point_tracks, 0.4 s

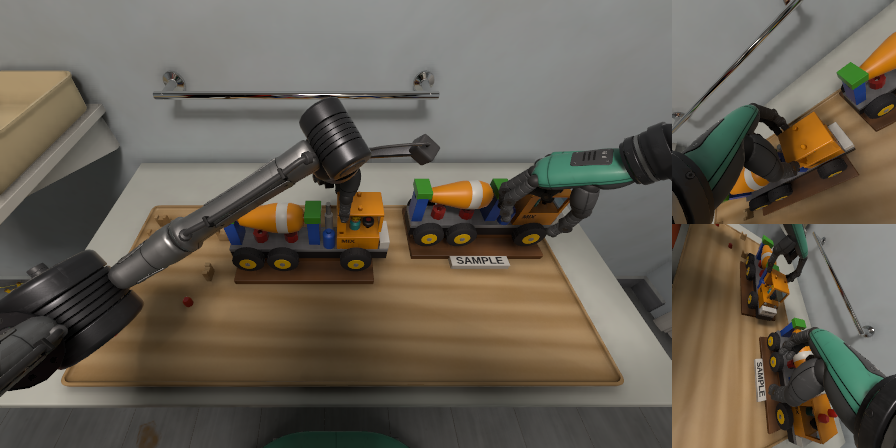R 303 -6 467, 1 63 77, -84 -42 35, 50, tips 15 14 124, 23 79 125, 6 80 126, -10 40 66, -21 39 60. L 14 -40 524, 0 65 76, 0 76 -65, 50, tips 15 -13 124, 24 -78 126, 7 -78 125, -10 -42 56, -22 -42 51. Base. Head 0 43. Camera 1293, 0 -64 -77
0: (577.6, 157.4, 0.374)
1: (554.5, 229.0, 0.454)
2: (506.3, 210.4, 0.479)
3: (0.015, 0.014, 0.124)
4: (0.023, 0.079, 0.125)
5: (0.006, 0.080, 0.126)
6: (-0.010, 0.040, 0.066)
7: (-0.021, 0.039, 0.060)
10: (344.8, 141.1, 0.432)
11: (343.3, 214.8, 0.501)
12: (342.6, 186.0, 0.546)
13: (0.015, -0.013, 0.124)
14: (0.024, -0.078, 0.126)
15: (0.007, -0.078, 0.125)
16: (-0.010, -0.042, 0.056)
17: (-0.022, -0.042, 0.051)
base: (0.000, 0.000, 0.000)
head: (0.001, 0.751)

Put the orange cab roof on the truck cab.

0: (577.6, 157.4, 0.374)
1: (554.6, 229.0, 0.454)
2: (506.4, 210.4, 0.479)
10: (342.1, 146.8, 0.438)
11: (342.4, 215.3, 0.513)
12: (342.9, 192.4, 0.548)
13: (0.017, -0.039, 0.119)
14: (0.023, -0.063, 0.123)
15: (0.006, -0.065, 0.122)
16: (-0.010, -0.043, 0.056)
17: (-0.021, -0.041, 0.052)
head: (0.002, 0.751)
